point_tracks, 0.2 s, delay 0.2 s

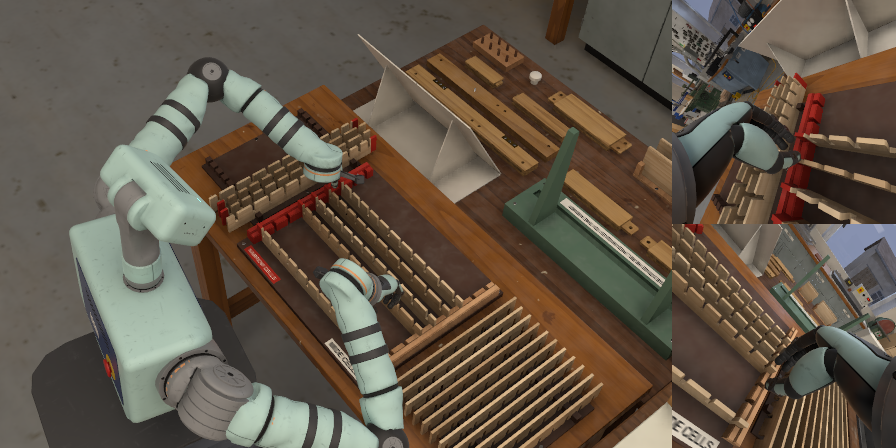R 89 161 1700, 1 62 78, 80 -48 37, 20, tips 12 23 105, 17 56 105, 3 56 105. L -2 -101 1991, 3 59 80, -8 80 -59, 11, tips 13 -28 104, 18 -52 105, 4 -51 105. Base. Camera 1585, 0 -62 -78
0: (381.9, 269.4, 1.606)
1: (372.1, 310.0, 1.693)
2: (388.0, 299.5, 1.708)
3: (0.012, 0.023, 0.105)
4: (0.017, 0.056, 0.105)
5: (0.003, 0.056, 0.105)
10: (332.5, 144.5, 1.895)
11: (333.8, 184.5, 1.982)
12: (334.8, 174.0, 2.000)
13: (0.013, -0.028, 0.104)
14: (0.018, -0.052, 0.105)
15: (0.004, -0.051, 0.105)
base: (0.000, 0.000, 0.000)

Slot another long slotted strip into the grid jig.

0: (382.4, 269.0, 1.607)
1: (372.1, 309.8, 1.693)
2: (387.9, 299.4, 1.708)
3: (0.013, 0.023, 0.105)
10: (311.9, 128.5, 1.924)
11: (315.0, 168.8, 2.011)
12: (312.4, 159.0, 2.029)
13: (0.013, -0.027, 0.104)
15: (0.004, -0.052, 0.105)
